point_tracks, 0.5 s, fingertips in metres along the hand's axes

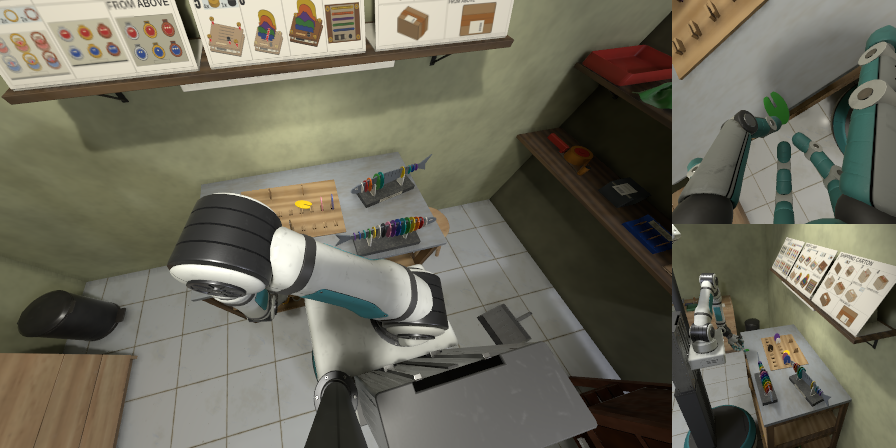R -229 235 854, -11 4 99, 20 98 -1, 22, tips 0 -19 146, 112 -37 130, 11 15 146, -11 15 146, -108 -35 133. Base. Head -14 59. Camera 896, 0 -51 -86
0: (269.4, 293.2, 0.734)
1: (273.9, 279.2, 0.854)
2: (276.1, 290.0, 0.853)
3 thumb: (0.000, -0.019, 0.146)
4 index: (0.112, -0.037, 0.130)
5 middle: (0.011, 0.015, 0.146)
6 ring: (-0.011, 0.015, 0.146)
7 little: (-0.108, -0.035, 0.133)
base: (0.000, 0.000, 0.000)
head: (-0.243, 1.032)

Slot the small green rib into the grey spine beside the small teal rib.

0: (273.6, 309.9, 0.744)
1: (274.6, 284.4, 0.849)
2: (277.1, 293.4, 0.863)
3 thumb: (0.000, -0.020, 0.146)
4 index: (0.113, -0.037, 0.129)
7 little: (-0.112, -0.036, 0.129)
